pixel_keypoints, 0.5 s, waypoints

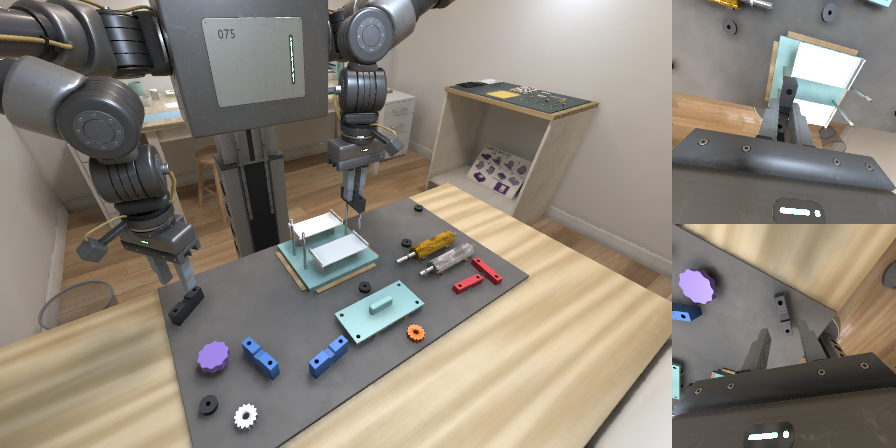R -281 98 542, -1 80 60, -95 -19 24, 40. L 37 -67 659, -4 80 60, -84 30 -45, 15. Base. Camera 497, 1 -80 -59

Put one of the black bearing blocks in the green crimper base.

R318500501355587500328575500 L522381517514461521521457510 B500500501
